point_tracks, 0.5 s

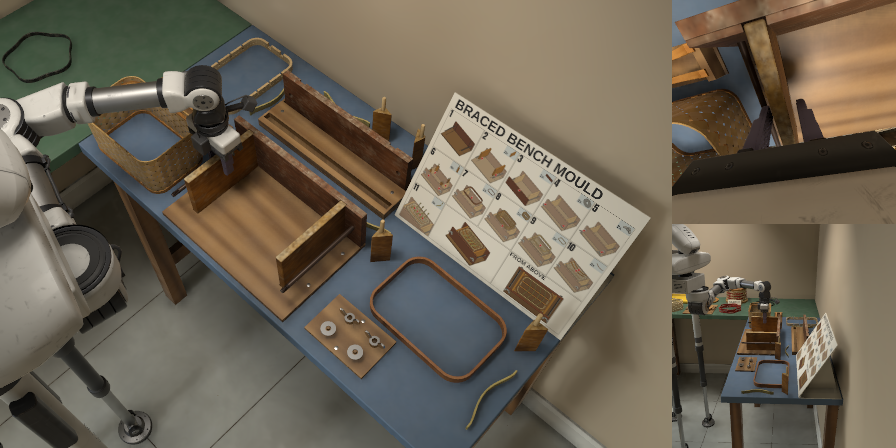R -240 -128 1473, 1 54 84, 72 58 -37, 34. Base. Camera 1264, -1 -54 -84
0: (211.3, 124.3, 1.372)
1: (211.8, 154.9, 1.483)
2: (228.9, 168.9, 1.463)
base: (0.000, 0.000, 0.000)

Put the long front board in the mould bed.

0: (216.4, 101.2, 1.329)
1: (214.7, 134.4, 1.440)
2: (236.1, 148.8, 1.420)
